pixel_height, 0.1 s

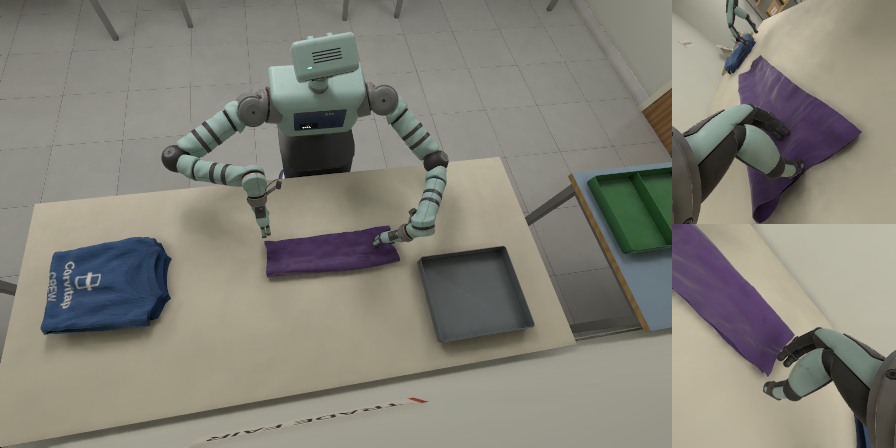R -178 1120 468, 0 100 0, 16 0 -99, 34, tips 13 16 105, 18 63 105, 4 63 105. L 258 1189 443, -1 100 -1, 99 1 16, 38, tips 13 -15 104, 17 -64 105, 3 -67 105. Base. Camera 1202, 6 92 40, 100 -6 0

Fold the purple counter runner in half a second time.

R266227082500500500501t499501500i500500500m500500500 L382243011500500501470t502479496i500512498m501509499 B500500500
